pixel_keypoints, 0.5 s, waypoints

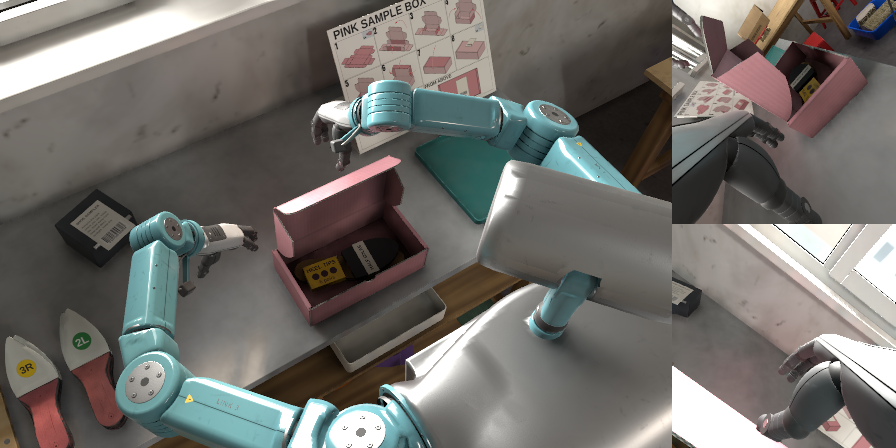R -10 -133 1143, -13 59 80, -50 -73 46, 58, tips 15 10 124, 21 83 126, 4 83 125. L -212 68 1222, -9 43 90, -83 47 -31, 96, tips 15 10 124, 21 -105 125, 5 -104 126. Base. Camera 1931, 0 -57 -82

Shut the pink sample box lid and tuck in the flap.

R506343506507434506488394504t500501500i500500500m500500500 L387512500367570501415531499t500493501i500507501m500507500 B500500500
